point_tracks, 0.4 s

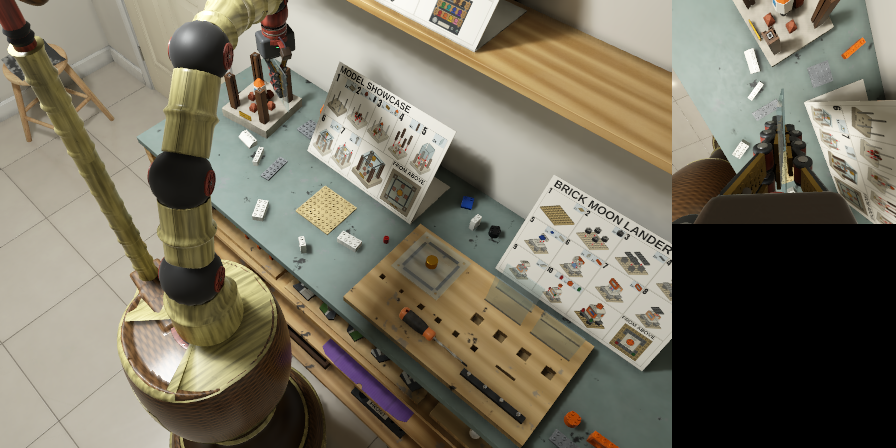R -155 -379 1543, 0 60 80, 90 -36 26, 2. Base. Camera 1298, -1 -59 -81
0: (275.6, 50.1, 1.447)
1: (275.8, 87.9, 1.540)
2: (283.1, 85.6, 1.546)
base: (0.000, 0.000, 0.000)

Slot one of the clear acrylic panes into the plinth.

0: (246.2, 31.9, 1.510)
1: (248.9, 69.5, 1.603)
2: (254.4, 66.3, 1.611)
